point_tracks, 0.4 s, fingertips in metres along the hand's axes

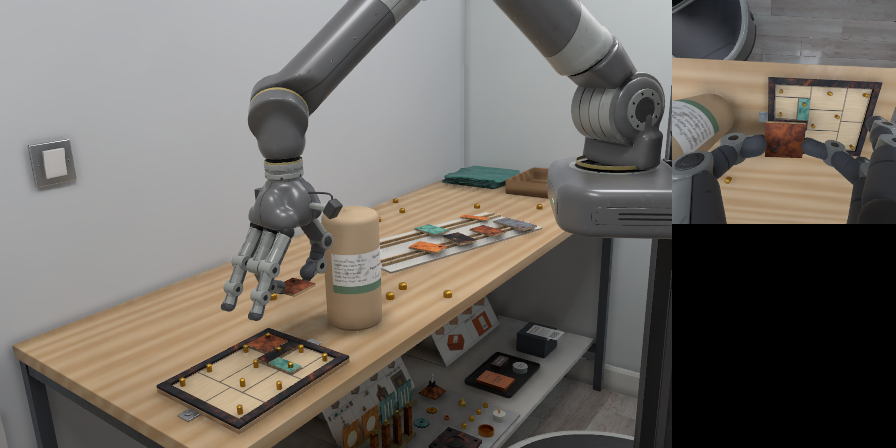R -68 97 1022, 6 96 29, -64 26 -72, 42, tips 0 -33 158, 30 110 168, 0 32 160, -30 110 168. Base. Camera 510, -5 -96 -28
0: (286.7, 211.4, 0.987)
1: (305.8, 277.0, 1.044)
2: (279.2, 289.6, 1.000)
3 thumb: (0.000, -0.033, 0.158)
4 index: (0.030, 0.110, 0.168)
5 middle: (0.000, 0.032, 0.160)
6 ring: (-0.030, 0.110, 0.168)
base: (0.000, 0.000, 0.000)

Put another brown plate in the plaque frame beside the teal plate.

0: (291.7, 251.5, 0.997)
1: (306.8, 316.2, 1.049)
2: (287.0, 326.8, 1.015)
3 thumb: (0.000, -0.031, 0.157)
4 index: (0.030, 0.111, 0.167)
5 middle: (0.000, 0.028, 0.159)
